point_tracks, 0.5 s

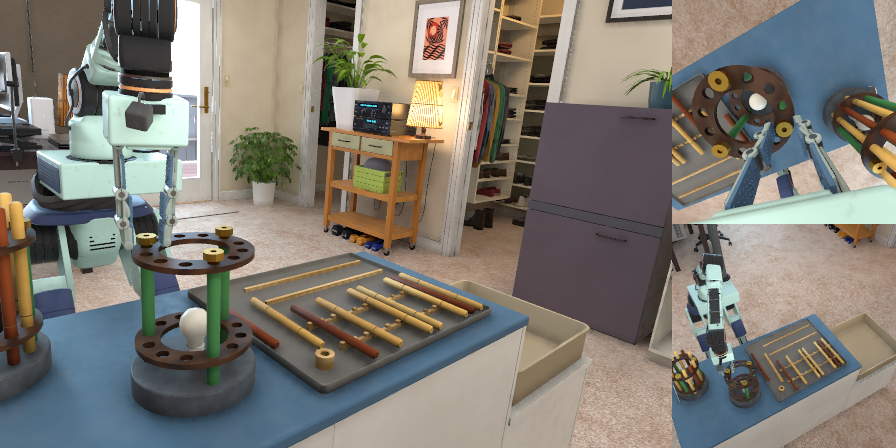R -260 9 666, -12 94 31, -85 6 -52, 35. Base. Camera 1131, 7 -96 -25
0: (145.1, 143.1, 0.628)
1: (166.3, 228.5, 0.680)
2: (124.0, 231.4, 0.651)
base: (0.000, 0.000, 0.000)

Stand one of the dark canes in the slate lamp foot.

0: (148.8, 108.1, 0.622)
1: (164.6, 196.8, 0.671)
2: (134.7, 198.4, 0.650)
